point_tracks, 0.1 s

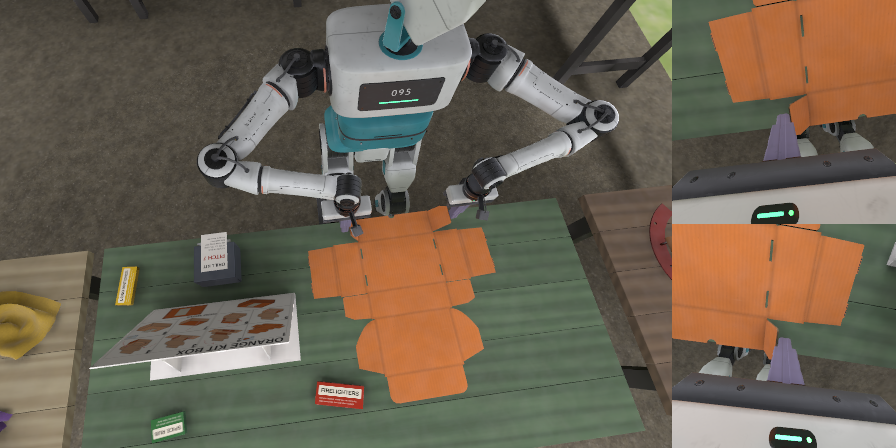R 26 10 1051, -1 35 94, -99 13 -6, 0. L 367 -33 1073, -2 35 94, -99 12 -6, 0. Base. Camera 1053, 1 -35 -94
0: (345.0, 211.3, 0.939)
1: (346.8, 225.9, 1.052)
2: (340.3, 226.7, 1.051)
10: (466.4, 196.5, 0.961)
11: (448.9, 213.0, 1.073)
12: (455.0, 212.2, 1.074)
base: (0.000, 0.000, 0.000)

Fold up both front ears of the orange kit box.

0: (355.8, 209.6, 0.938)
1: (359.0, 223.8, 1.051)
2: (352.6, 224.8, 1.051)
10: (456.7, 197.5, 0.956)
11: (437.5, 214.5, 1.066)
12: (443.6, 213.9, 1.069)
